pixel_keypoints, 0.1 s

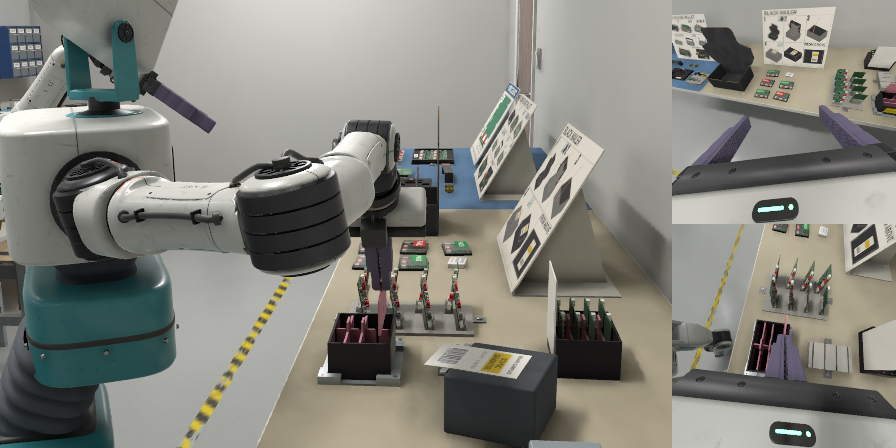R 64 78 1180, 10 66 75, 99 0 -13, 2. L -249 -193 1567, 78 54 33, 25 21 -94, 128. Base. Camera 474, -2 -97 -22

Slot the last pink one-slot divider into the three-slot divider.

R535501502533584501546584502 L313289500 B500500500
